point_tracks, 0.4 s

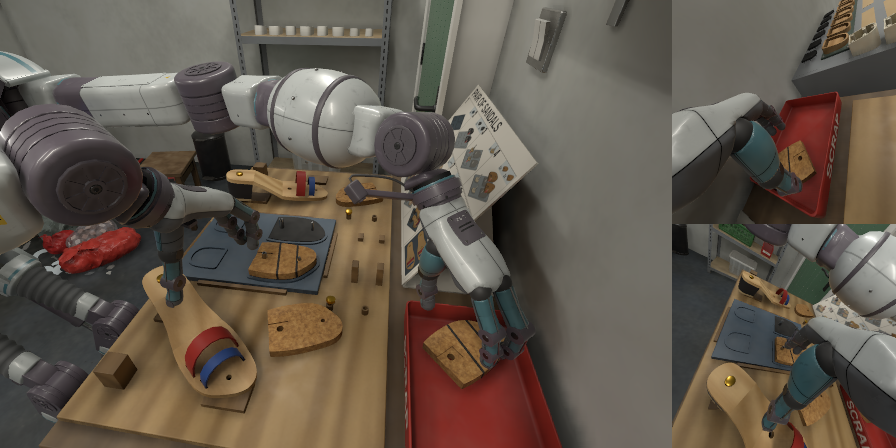R -188 60 508, 0 80 60, 48 -52 70, 119, tips 22 -14 152, 30 130 154, 6 130 155. L 167 136 457, 10 85 51, -50 -40 77, 93, tips 21 -2 154, 30 -115 155, 6 -115 155. Base. Camera 463, 0 -81 -59
0: (191.7, 195.3, 0.436)
1: (174.6, 292.6, 0.459)
2: (242.9, 237.0, 0.557)
3: (0.022, -0.014, 0.152)
4: (0.030, 0.130, 0.154)
5: (0.006, 0.130, 0.155)
10: (465.2, 251.4, 0.395)
11: (427.4, 298.5, 0.500)
12: (492.3, 350.5, 0.413)
13: (0.021, -0.002, 0.154)
14: (0.030, -0.115, 0.155)
15: (0.006, -0.115, 0.155)
base: (0.000, 0.000, 0.000)

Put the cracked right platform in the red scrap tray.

0: (191.9, 195.4, 0.437)
1: (174.7, 292.7, 0.460)
2: (242.9, 237.1, 0.557)
3: (0.022, -0.013, 0.152)
10: (465.5, 249.6, 0.395)
11: (427.5, 297.3, 0.499)
12: (492.2, 348.9, 0.413)
